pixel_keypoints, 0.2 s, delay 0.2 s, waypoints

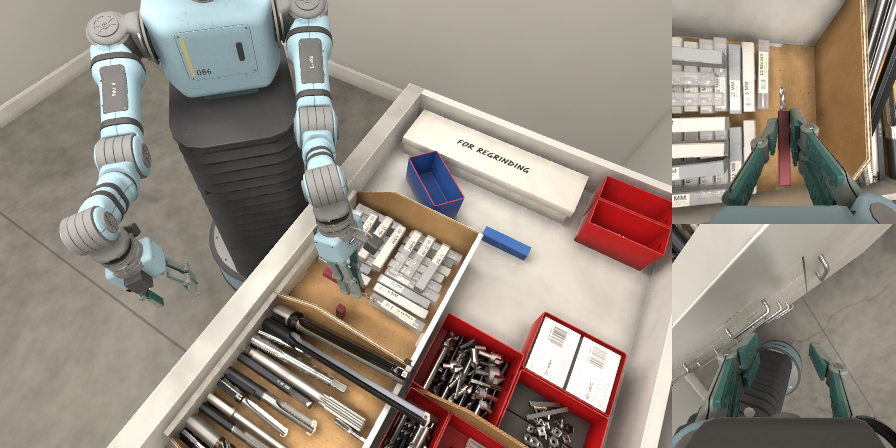R -315 132 819, 24 53 81, -90 43 -1, 65. L 34 115 811, 22 77 60, -56 61 -57, 14. Camera 839, -1 -54 -84

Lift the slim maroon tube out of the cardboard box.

R318534458383553444363589449 L485471457490573406497567401
